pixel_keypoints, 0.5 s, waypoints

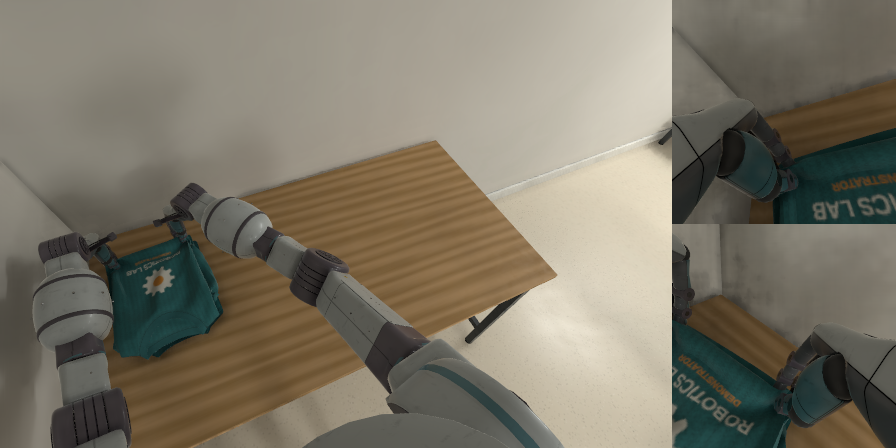R -527 41 1176, -13 74 66, -63 -58 52, 0, tips 20 48 152, 31 67 154, 5 65 155. L -714 123 1107, 9 59 80, 66 56 -50, 2, tips 25 -44 154, 31 -67 155, 6 -67 153. Base. Camera 1080, 3 -59 -81

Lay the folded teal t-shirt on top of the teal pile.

R338474512346516511343511511t506531486i498480491m501488494 L252521511278554512277551508t501464484i498524489m501509496 B500500500
